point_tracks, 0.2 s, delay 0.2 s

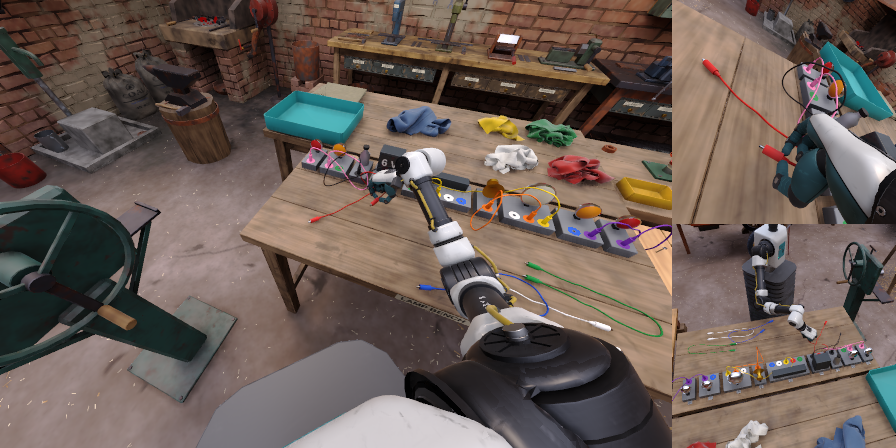R 145 -84 776, -6 66 75, -70 -56 44, 1, tips 17 34 107, 19 56 108, 7 44 63, -10 42 57, -22 42 51. Base. Camera 1390, 3 -63 -78
0: (384.8, 169.8, 0.687)
1: (379.3, 200.4, 0.772)
2: (374.4, 197.2, 0.781)
3: (0.017, 0.034, 0.107)
4: (0.019, 0.056, 0.108)
5: (0.007, 0.044, 0.063)
6: (-0.010, 0.042, 0.057)
7: (-0.022, 0.042, 0.051)
base: (0.000, 0.000, 0.000)

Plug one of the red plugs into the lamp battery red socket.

0: (373.2, 167.1, 0.689)
1: (380.5, 186.7, 0.793)
2: (376.1, 183.9, 0.801)
3: (0.019, 0.046, 0.100)
4: (0.021, 0.045, 0.101)
6: (-0.010, 0.044, 0.056)
7: (-0.021, 0.042, 0.051)
